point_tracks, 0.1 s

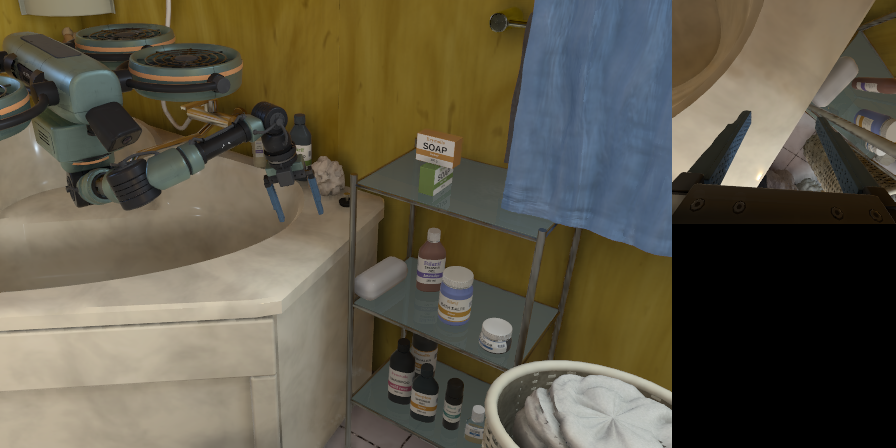R -81 -27 1425, 23 79 56, 97 -19 -14, 80. Camera 884, 1 -88 -47
0: (284.9, 167.0, 1.357)
1: (278.4, 215.5, 1.432)
2: (320.7, 207.2, 1.418)

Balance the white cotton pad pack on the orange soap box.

0: (297.3, 161.2, 1.396)
1: (294.8, 207.6, 1.477)
2: (334.8, 199.6, 1.450)
